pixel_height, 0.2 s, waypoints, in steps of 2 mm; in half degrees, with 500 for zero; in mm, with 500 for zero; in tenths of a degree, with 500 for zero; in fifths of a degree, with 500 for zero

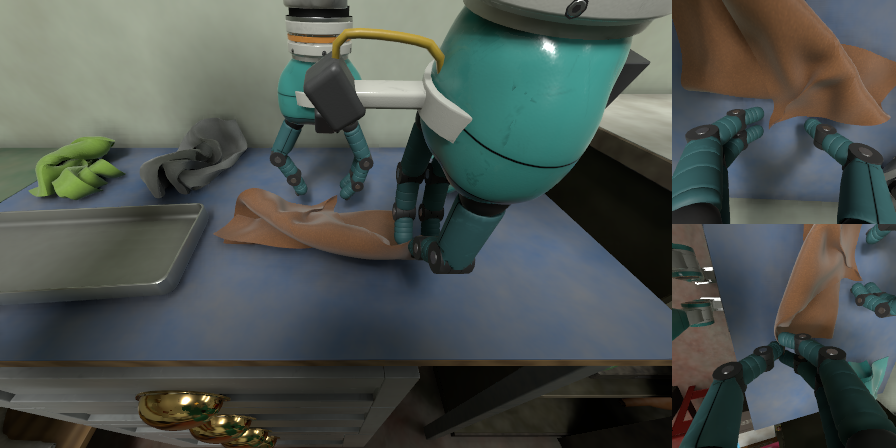R 70 143 142, 0 97 24, -1 -24 97, 0, tips 0 -9 146, 12 2 147, -12 1 147. L -17 185 278, -1 100 1, -100 -1 -5, 45, tips 0 31 145, 12 -30 146, -12 -31 147. Base. Head 0 43. Camera 1049, 0 68 73, 100 0 0

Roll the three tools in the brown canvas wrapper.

R418232453t500526485i500482490m500481490 L322185431500500500508t500504500i500495500m500496499 B499500500
